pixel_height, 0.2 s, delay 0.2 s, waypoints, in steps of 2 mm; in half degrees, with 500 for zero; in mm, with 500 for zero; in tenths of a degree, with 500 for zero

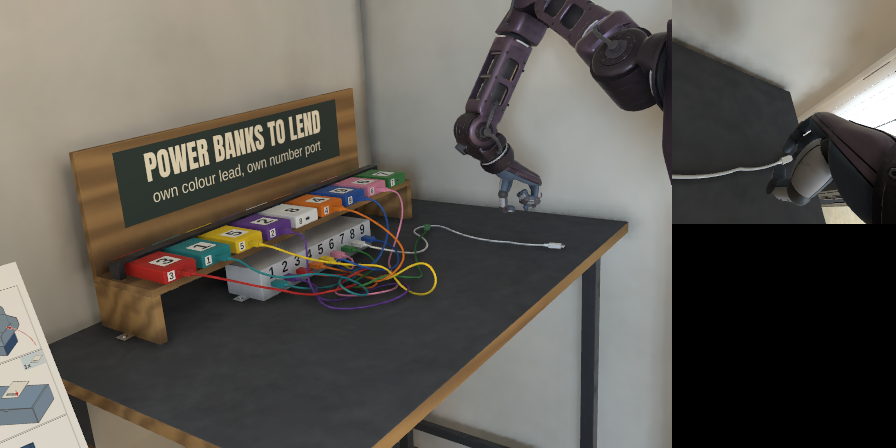R 326 414 1360, 0 100 0, 97 1 26, 10, tips 14 23 90, 15 54 91, 5 36 61, -8 34 55, -18 33 50. Base. Camera 1322, -2 29 96, 100 9 0

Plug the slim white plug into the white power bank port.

R523212454500535500499t500500501i500502501m500501501r500500501l499500500 B500500500
